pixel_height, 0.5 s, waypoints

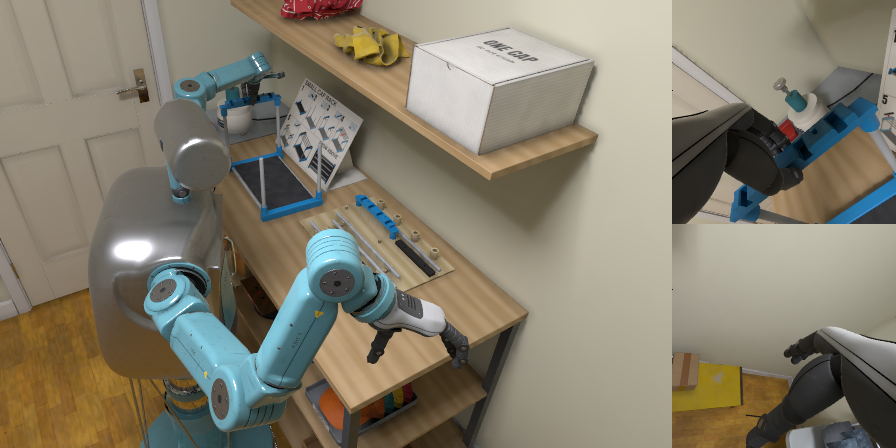R 135 610 471, 9 100 0, 100 -9 -2, 96, tips 15 -12 123, 21 106 124, 4 106 125. L -282 842 1789, -7 99 13, 49 14 -86, 19, tips 15 -29 124, 22 -62 125, 4 -63 125. Base. Camera 1122, 2 62 78, 100 -4 0

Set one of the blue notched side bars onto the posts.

R413355512 L250101271500500500485t502481494i499512496m500505498 B500500500
